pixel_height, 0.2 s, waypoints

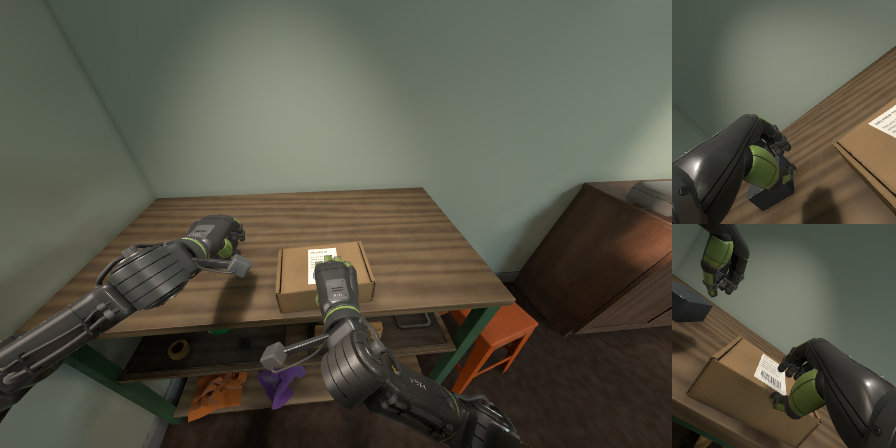R -25 399 311, -11 79 60, -12 -61 78, 32, tips 15 23 124, 21 70 126, 4 70 125, -13 70 122, -27 72 109. L -225 349 379, 0 87 50, 1 50 -87, 20, tips 15 -29 124, 21 -64 125, 4 -64 125, -12 -66 122, -27 -68 109. Base. Head 0 37. Camera 512, 0 61 80, 100 0 0

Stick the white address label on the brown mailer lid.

R324282112500500500499t500500500i500500500r500500500l500500500 L237244164500500500501t500500500m500500499r500500500l500500500 B500500500
